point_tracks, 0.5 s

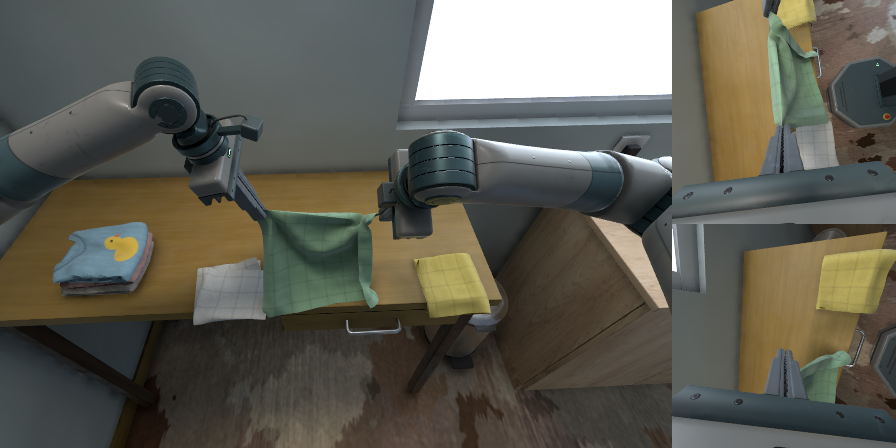R 97 -19 632, -9 17 98, 4 98 -17, 2. L -146 -23 615, 23 52 82, 5 84 -54, 2. Base. Head -3 49. Camera 1488, 0 -66 -75
0: (404.0, 197.5, 0.515)
1: (384.9, 207.4, 0.634)
2: (385.7, 218.7, 0.630)
10: (224.1, 168.9, 0.516)
11: (256.4, 215.6, 0.609)
12: (257.3, 205.9, 0.621)
base: (0.000, 0.000, 0.000)
head: (-0.050, 0.851)

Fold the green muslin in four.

0: (395.8, 209.7, 0.572)
1: (382.4, 201.6, 0.691)
2: (382.7, 213.3, 0.693)
10: (239.2, 160.7, 0.581)
11: (264.6, 208.2, 0.667)
12: (265.4, 201.0, 0.680)
